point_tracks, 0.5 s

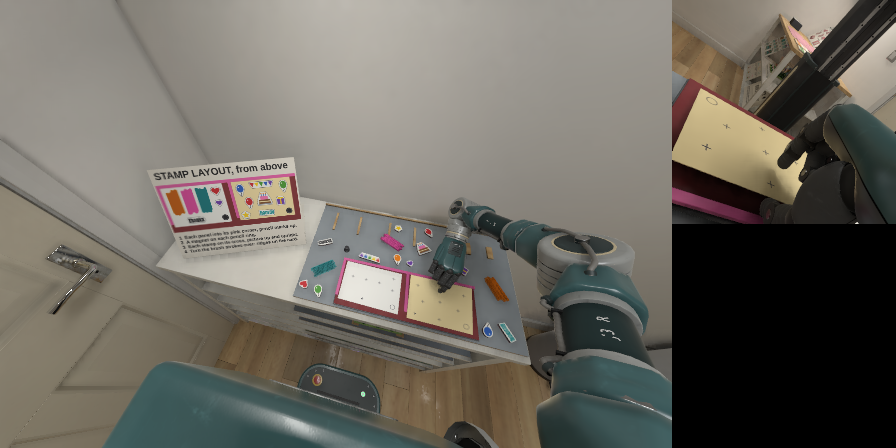R 314 178 666, -17 82 55, -40 46 -80, 17, tips 15 25 124, 15 70 126, 6 43 74, -10 41 65, -21 40 59. Base. Head 14 54. Camera 694, 0 -59 -81
0: (459.9, 252.8, 0.599)
1: (440.7, 278.7, 0.681)
2: (440.4, 287.0, 0.651)
3: (0.015, 0.025, 0.124)
4: (0.015, 0.070, 0.126)
5: (0.006, 0.043, 0.074)
6: (-0.010, 0.041, 0.065)
7: (-0.021, 0.040, 0.059)
base: (0.000, 0.000, 0.000)
head: (0.245, 0.942)

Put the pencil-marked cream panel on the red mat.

0: (462.9, 246.7, 0.581)
1: (443.5, 270.9, 0.670)
2: (442.8, 279.8, 0.643)
6: (-0.010, 0.040, 0.065)
